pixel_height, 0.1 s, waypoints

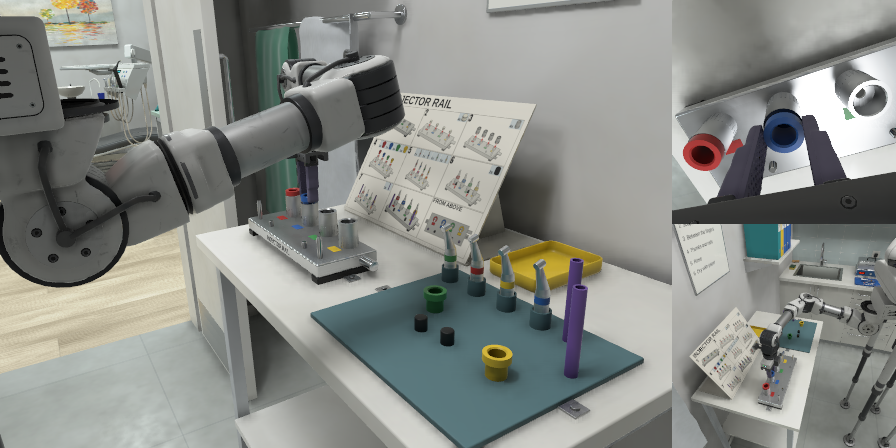R -67 277 1022, 0 100 0, 41 0 -91, 32. Base. Camera 370, -1 32 95, 100 5 0

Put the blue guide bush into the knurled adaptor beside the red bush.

R308195087500500500493 B500500500
